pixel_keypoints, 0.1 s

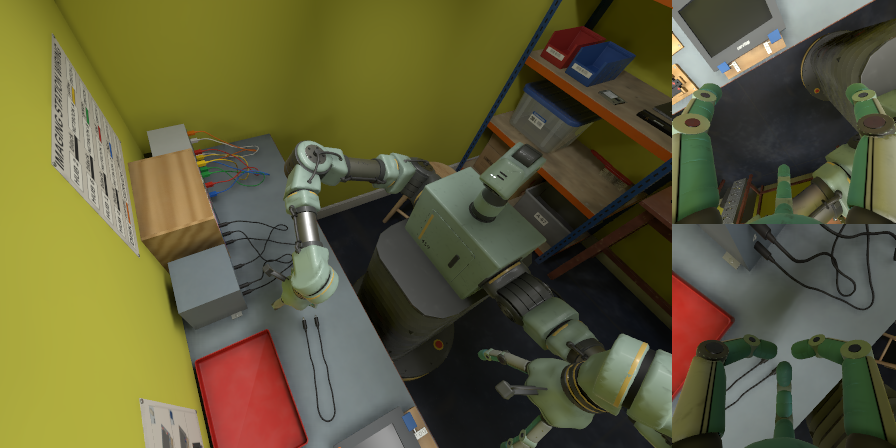R -117 192 822, -32 34 88, 78 -43 45, 18, tips 0 -17 132, 15 9 132, -15 9 133. L 321 308 540, -9 56 82, -49 -74 46, 142, tips 0 82 147, 71 -41 147, -71 -41 147. Base. Camera 1714, 9 -56 -82

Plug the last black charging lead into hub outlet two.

R469629488456633500470617498t500499501i500500500m500500500 L727746500647694500717832500 B500500500
